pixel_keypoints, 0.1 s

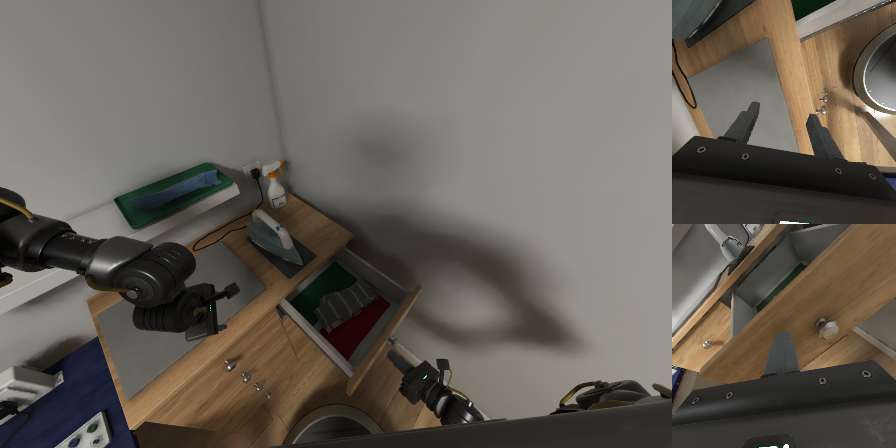R 171 402 683, -59 -27 76, 80 -5 60, 0. L -304 230 586, -5 38 92, 27 89 -36, 66. Base. Head -5 45. Camera 1574, 0 -71 -71

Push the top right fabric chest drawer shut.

R588740506 L360628500 B500500500 E499500
